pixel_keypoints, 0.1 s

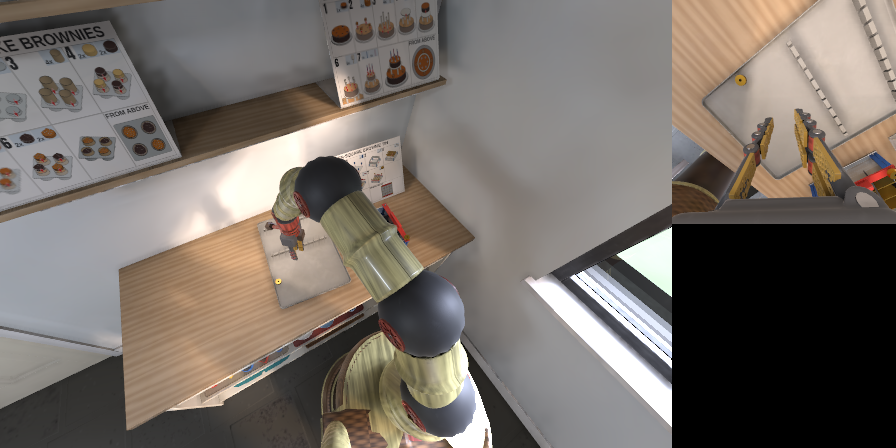R -163 115 1025, 0 56 83, 19 -81 55, 34. Base. Camera 1865, 0 -56 -83

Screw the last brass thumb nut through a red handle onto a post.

R442536476446566477449548479 B500500500
